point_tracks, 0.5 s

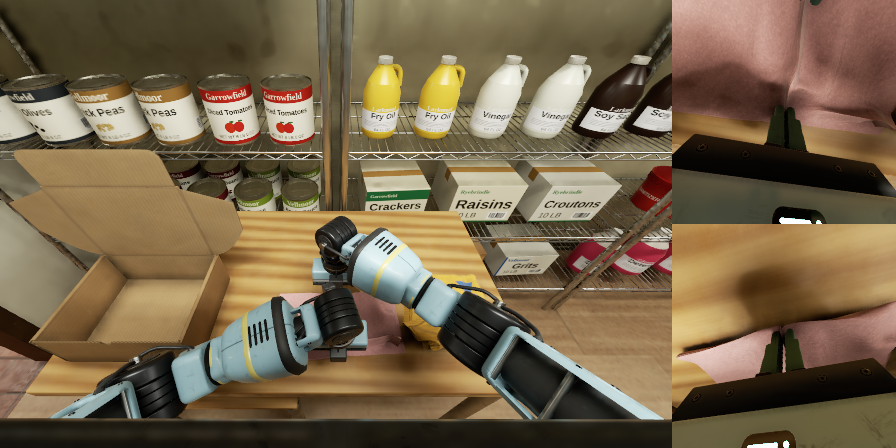R 0 192 686, 0 80 60, 100 0 0, 6. L 5 282 591, 1 62 78, 100 0 -1, 2. Base. Head 0 44. Camera 1429, 0 -72 -69
0: (335.2, 263.8, 0.613)
1: (330.1, 295.6, 0.686)
2: (339.9, 295.7, 0.686)
10: (337.2, 330.8, 0.498)
11: (342.3, 346.6, 0.591)
12: (332.5, 346.5, 0.591)
base: (0.000, 0.000, 0.000)
head: (0.001, 0.768)

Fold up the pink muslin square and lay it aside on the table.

0: (335.2, 264.1, 0.612)
1: (331.2, 296.0, 0.685)
2: (338.9, 296.0, 0.685)
10: (336.7, 330.4, 0.497)
11: (342.2, 346.4, 0.591)
12: (331.3, 346.3, 0.591)
